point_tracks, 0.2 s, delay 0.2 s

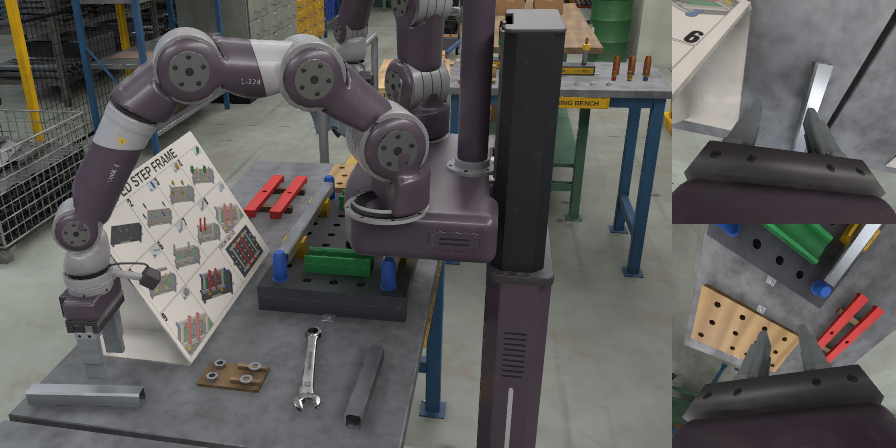R 39 -228 1658, 4 91 41, -87 23 -43, 41. L -353 204 1085, 4 91 40, -12 40 -91, 59. Base. Camera 643, -3 -91 -40
0: (350.5, 74.3, 1.609)
1: (362.9, 123.3, 1.671)
2: (340.6, 127.6, 1.645)
10: (90.7, 287.7, 1.037)
11: (93.7, 371.8, 1.049)
12: (114.8, 342.2, 1.121)
base: (0.000, 0.000, 0.000)

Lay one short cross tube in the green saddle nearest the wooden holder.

10: (89.8, 288.9, 1.033)
11: (93.4, 372.2, 1.048)
12: (113.1, 343.8, 1.116)
